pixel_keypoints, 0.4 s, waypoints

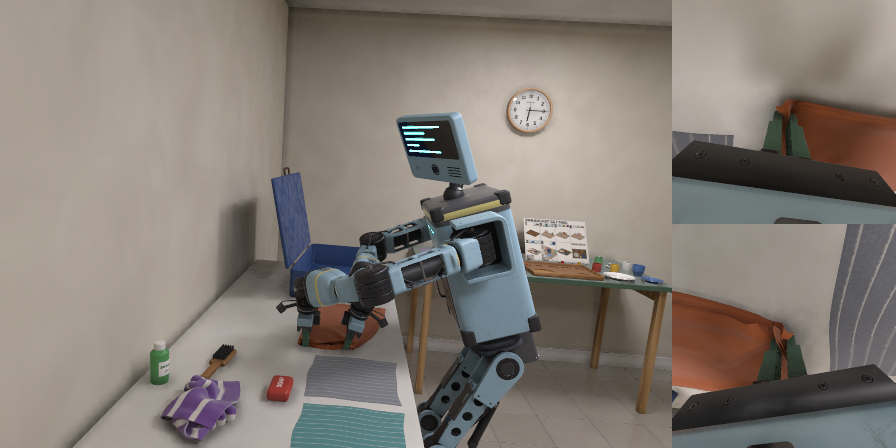R 35 401 1586, -31 88 35, -8 35 -93, 9. L -101 394 1594, -4 94 35, 7 -35 94, 7. Base. Camera 662, 6 -99 -16

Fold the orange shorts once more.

R521635502510676499509682504 L470628501470672497469677503 B500500500
